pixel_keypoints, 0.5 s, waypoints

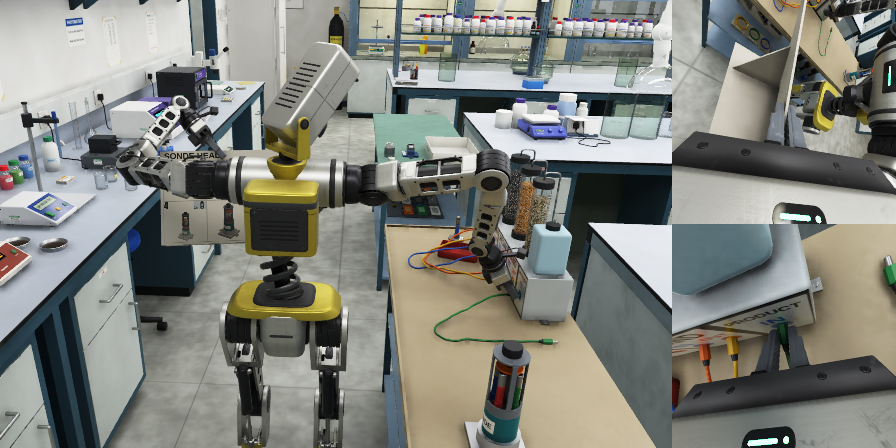R 523 202 1670, 56 71 42, -5 54 -84, 14. L -369 -223 1835, 67 74 0, 12 -11 -99, 3. Base. Camera 886, 2 -92 -38

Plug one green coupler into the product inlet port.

R657559499673592503676608496 L361355500386395502386396497 B500500500
